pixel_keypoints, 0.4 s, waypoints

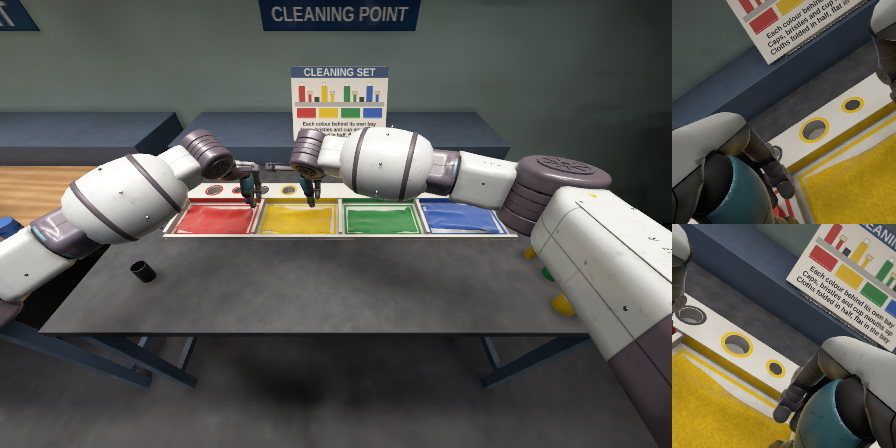R -77 -85 778, 0 70 71, 1 -71 70, 20, tips 21 38 153, 30 78 155, 6 79 155. L -264 -82 777, 0 70 72, 0 72 -70, 20, tips 21 -38 153, 30 -78 154, 5 -78 154. Base. Head 0 46. Camera 633, 0 -70 -72

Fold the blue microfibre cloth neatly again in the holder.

R473411501475467496476453505t500500500i500500500m500500500 L408413500416468496419453505t500499500i500500500 B500430500 E500500
